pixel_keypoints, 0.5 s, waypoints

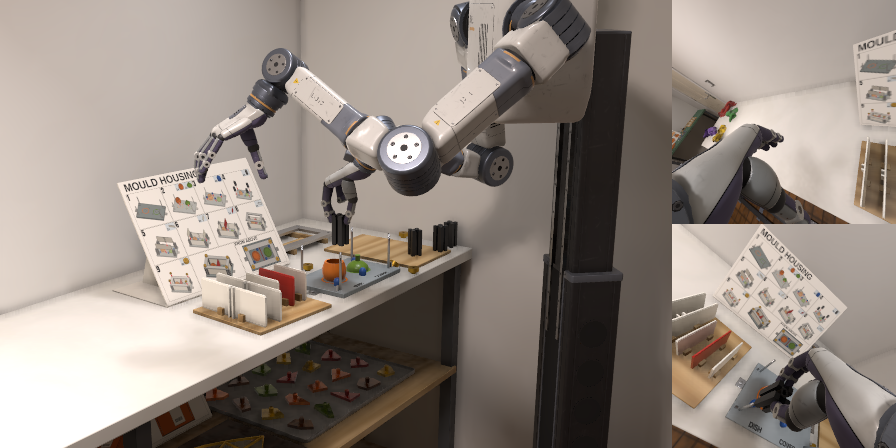R 9 -15 2017, 0 97 26, -81 -15 56, 22, tips 15 28 124, 23 65 125, 6 65 125, -10 42 56, -22 42 51. L -199 -96 1692, 0 97 25, 99 -4 14, 96, tips 15 12 123, 21 -106 124, 4 -106 125, -13 -107 122, -28 -104 102. Base. Camera 666, 0 -97 -25

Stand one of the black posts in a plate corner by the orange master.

R504418496508497498499494493t502522493i499489497m500489496r500500500l500500500 L394331500 B500500500
